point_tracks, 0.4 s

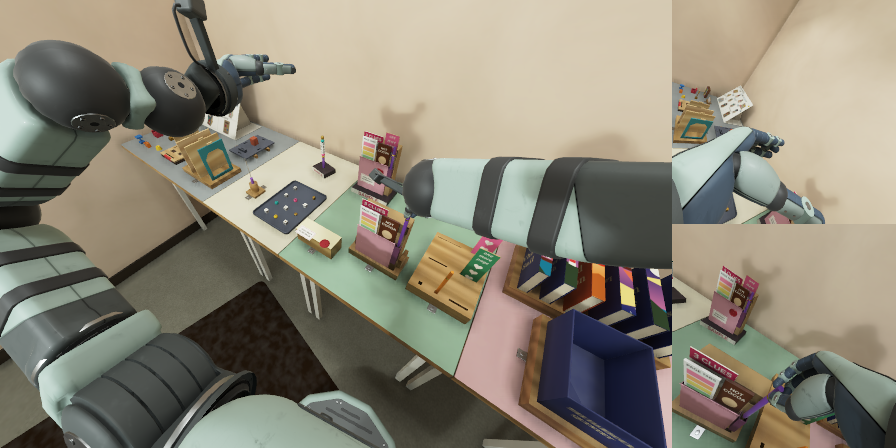R 166 -23 537, -17 49 85, 72 -53 45, 1, tips 13 35 103, 19 51 104, 3 46 101, -9 34 55. L -101 -265 394, 81 -39 44, 58 54 -61, 81, tips 13 10 103, 18 -89 104, 3 -89 105, -11 -90 102. Base. Camera 673, 0 -66 -75
0: (436.0, 178.0, 0.434)
1: (405.3, 215.0, 0.532)
2: (410.6, 210.4, 0.541)
3: (0.013, 0.035, 0.103)
4: (0.019, 0.051, 0.104)
5: (0.003, 0.046, 0.101)
6: (-0.009, 0.034, 0.055)
10: (197.9, 72.1, 0.341)
11: (288.5, 68.4, 0.363)
12: (262.7, 60.9, 0.424)
13: (0.013, 0.010, 0.103)
14: (0.018, -0.089, 0.104)
15: (0.003, -0.089, 0.105)
16: (-0.011, -0.090, 0.102)
base: (0.000, 0.000, 0.000)

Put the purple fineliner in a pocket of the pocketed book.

0: (429.7, 193.0, 0.464)
1: (401.9, 225.9, 0.561)
2: (406.8, 221.5, 0.570)
3: (0.014, 0.041, 0.101)
4: (0.018, 0.047, 0.103)
5: (0.004, 0.045, 0.101)
6: (-0.009, 0.034, 0.056)
10: (198.2, 72.2, 0.342)
11: (288.7, 68.6, 0.363)
12: (262.9, 61.0, 0.425)
